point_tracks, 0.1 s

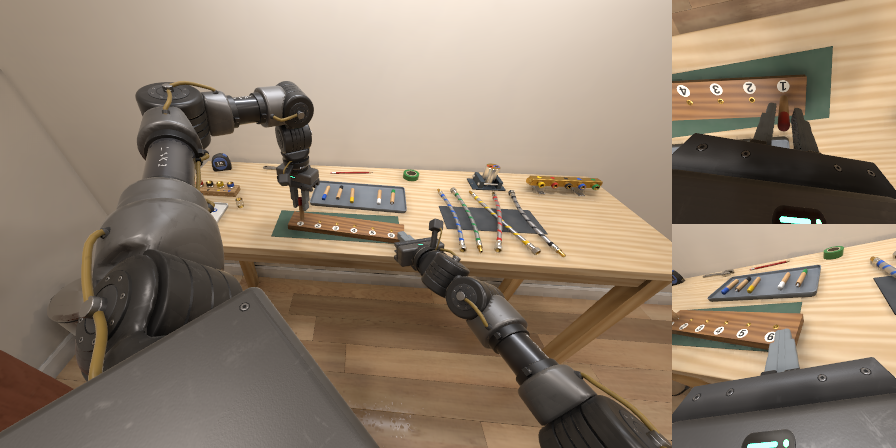R 187 35 734, -20 -35 92, 98 -13 16, 0. L -105 -58 776, 0 76 65, -89 -29 34, 23. Camera 536, 0 -76 -65
0: (422.5, 254.9, 0.625)
1: (397.8, 235.8, 0.733)
2: (404.5, 234.8, 0.736)
10: (296.0, 167.3, 0.699)
11: (293.9, 201.6, 0.784)
12: (306.0, 205.4, 0.769)

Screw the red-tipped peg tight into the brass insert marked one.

0: (422.5, 256.2, 0.628)
1: (398.0, 237.6, 0.737)
2: (404.6, 236.7, 0.740)
10: (296.4, 167.5, 0.700)
11: (293.1, 203.7, 0.778)
12: (307.5, 203.5, 0.778)
